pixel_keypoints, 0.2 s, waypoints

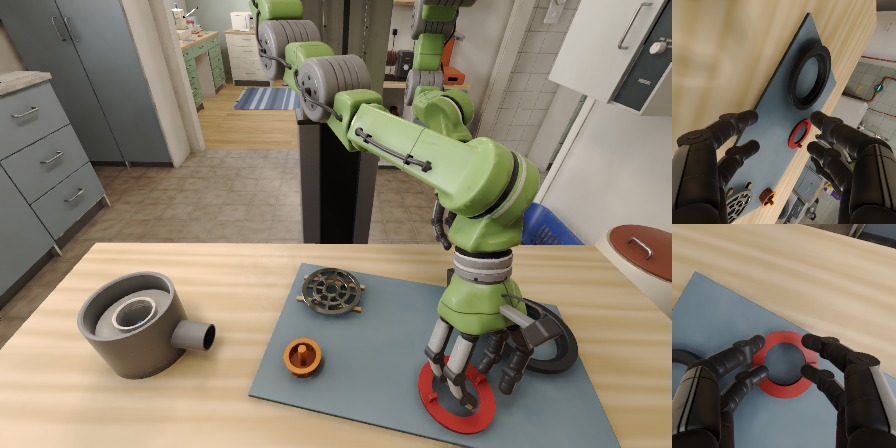R 180 198 386, 10 96 27, -95 17 -27, 36, tips 18 -26 147, 18 26 147, -18 26 146, -18 -25 147. L 248 30 570, 10 98 -14, 38 -17 -91, 52, tips 19 34 146, 18 -34 146, -18 -35 146, -18 34 146. Base. Camera 468, 3 -79 -61

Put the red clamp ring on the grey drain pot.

R642608501656722504620743504t500500500i500499500m500500500r500500500 L620431500647519495615526504t500500500i500500500m500500500r500501500 B500500500
